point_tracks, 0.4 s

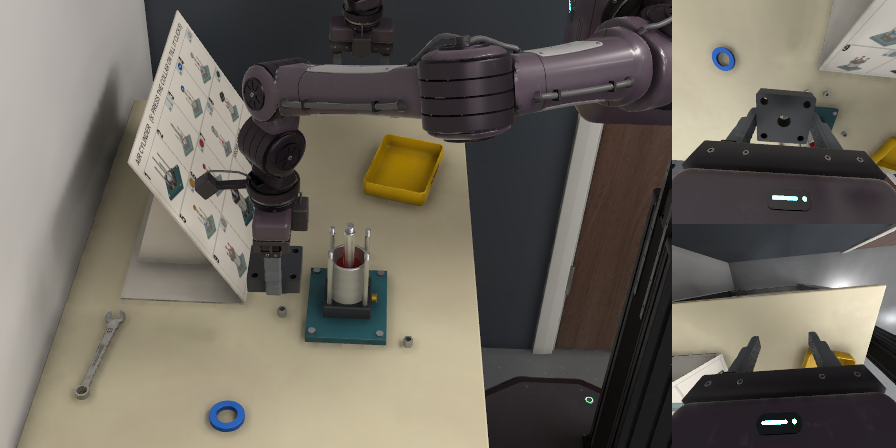R 43 -259 1922, -2 76 65, 100 4 -2, 69. L -82 58 1457, -1 76 65, 4 -65 76, 72. Base. Camera 1995, 2 -76 -65
0: (361.4, 21.4, 1.844)
1: (334.3, 79.0, 1.922)
2: (383.6, 80.9, 1.921)
10: (272.7, 197.2, 1.379)
11: (277.8, 242.8, 1.492)
12: (272.4, 288.2, 1.422)
base: (0.000, 0.000, 0.000)

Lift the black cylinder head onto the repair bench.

0: (361.5, 21.3, 1.844)
1: (334.5, 78.9, 1.923)
2: (383.8, 80.8, 1.921)
10: (253.6, 256.5, 1.422)
11: (259.0, 299.0, 1.531)
12: (253.5, 340.4, 1.468)
